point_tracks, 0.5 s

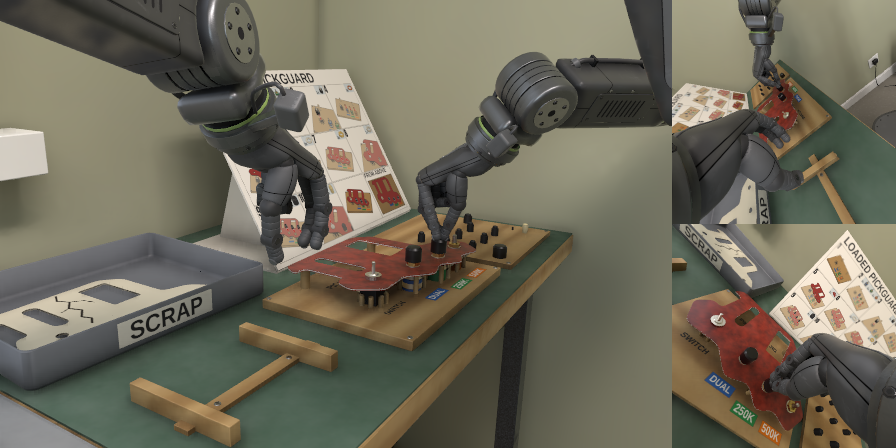R 130 8 761, -2 95 31, -83 -18 52, 0, tips 12 33 105, 20 39 104, 4 38 104, -8 34 52, -18 34 47. L -39 18 554, -1 96 26, -52 22 -82, 40, tips 13 -13 104, 20 -66 105, 6 -65 105, -8 -34 56, -18 -33 50. Base. Camera 273, 1 -96 -26
0: (444.7, 134.9, 0.724)
1: (445.2, 231.2, 0.756)
2: (430.6, 228.2, 0.766)
3: (0.012, 0.033, 0.105)
4: (0.020, 0.039, 0.104)
5: (0.004, 0.038, 0.104)
6: (-0.008, 0.034, 0.052)
7: (-0.018, 0.034, 0.047)
10: (291.2, 110.4, 0.523)
11: (273.1, 251.3, 0.530)
12: (310.9, 235.1, 0.579)
13: (0.013, -0.013, 0.104)
14: (0.020, -0.066, 0.105)
15: (0.006, -0.065, 0.105)
16: (-0.008, -0.034, 0.056)
17: (-0.018, -0.033, 0.050)
base: (0.000, 0.000, 0.000)

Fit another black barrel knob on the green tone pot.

0: (445.0, 128.1, 0.724)
1: (449.2, 225.4, 0.753)
2: (428.3, 221.5, 0.768)
3: (0.013, 0.026, 0.104)
4: (0.021, 0.052, 0.106)
5: (0.006, 0.052, 0.105)
6: (-0.008, 0.034, 0.055)
7: (-0.018, 0.033, 0.048)
10: (289.7, 110.9, 0.525)
11: (272.1, 251.2, 0.532)
12: (309.5, 235.2, 0.581)
14: (0.020, -0.065, 0.105)
15: (0.005, -0.066, 0.105)
16: (-0.009, -0.034, 0.056)
17: (-0.017, -0.033, 0.050)
